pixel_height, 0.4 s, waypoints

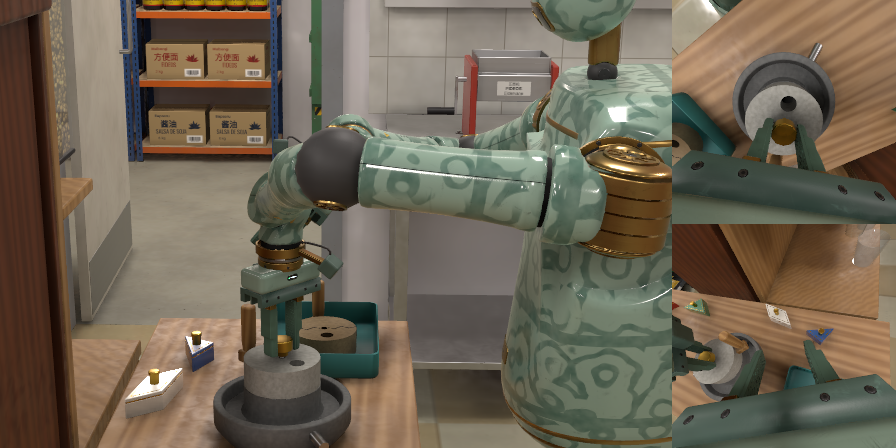R -107 517 1631, -63 72 -29, -42 0 91, 54. L -75 605 1439, 0 100 0, -72 0 -70, 30. Base. Camera 740, 0 28 96, 100 0 0

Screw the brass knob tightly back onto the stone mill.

R266244223 L281343135499463501516 B500500500
